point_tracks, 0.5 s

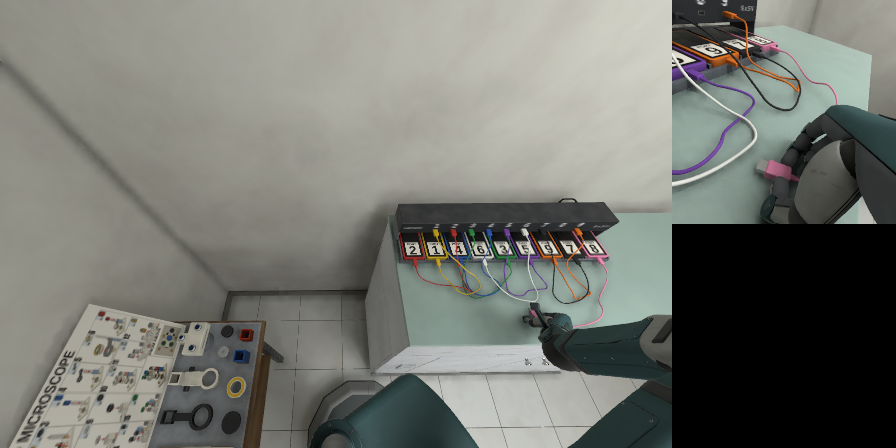R 602 281 766, -5 14 99, 99 -11 7, 5, tips 18 32 106, 18 61 108, 7 44 70. Base. Head 60 55. Camera 784, 0 -57 -82
0: (570.6, 325.6, 0.647)
1: (528.1, 315.7, 0.765)
2: (535.9, 314.5, 0.767)
3: (0.018, 0.032, 0.106)
4: (0.018, 0.061, 0.108)
5: (0.007, 0.044, 0.070)
base: (0.000, 0.000, 0.000)
head: (1.046, 0.959)

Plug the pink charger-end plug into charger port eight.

0: (564.2, 339.3, 0.650)
1: (527.2, 313.8, 0.768)
2: (536.1, 314.7, 0.767)
3: (0.018, 0.031, 0.107)
5: (0.007, 0.044, 0.072)
